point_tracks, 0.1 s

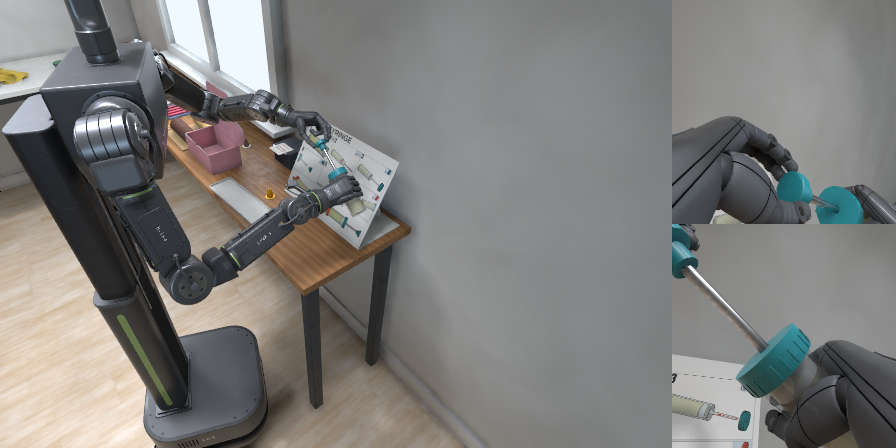R 42 -103 1087, 45 -5 89, 75 -53 -41, 0, tips 14 30 102, 18 47 103, 4 35 98, -10 41 100, -23 54 91. L -43 -228 1072, 47 87 -14, -88 47 2, 26, tips 13 -18 105, 20 -55 106, 5 -57 106, -8 -34 56, -18 -33 50. Base. Camera 1725, 0 -77 -64
0: (330.2, 184.3, 0.980)
1: (347.4, 188.1, 1.091)
2: (352.9, 184.0, 1.083)
3: (0.014, 0.030, 0.102)
4: (0.018, 0.047, 0.103)
5: (0.004, 0.035, 0.098)
6: (-0.010, 0.041, 0.100)
7: (-0.023, 0.054, 0.091)
10: (299.3, 103.2, 1.089)
11: (311.8, 143.6, 1.072)
12: (326.5, 135.6, 1.072)
13: (0.013, -0.018, 0.105)
14: (0.020, -0.055, 0.106)
15: (0.005, -0.057, 0.106)
16: (-0.008, -0.034, 0.056)
17: (-0.018, -0.033, 0.050)
base: (0.000, 0.000, 0.000)

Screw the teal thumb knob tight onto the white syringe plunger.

0: (330.1, 184.1, 0.980)
1: (347.3, 188.0, 1.091)
2: (352.8, 183.9, 1.083)
3: (0.014, 0.052, 0.093)
4: (0.017, 0.038, 0.101)
5: (0.004, 0.034, 0.098)
6: (-0.010, 0.040, 0.100)
7: (-0.023, 0.053, 0.091)
10: (299.2, 103.3, 1.089)
11: (314.5, 142.2, 1.072)
12: (323.8, 137.1, 1.072)
13: (0.014, -0.036, 0.100)
14: (0.019, -0.048, 0.103)
15: (0.005, -0.051, 0.103)
16: (-0.008, -0.034, 0.053)
17: (-0.018, -0.033, 0.048)
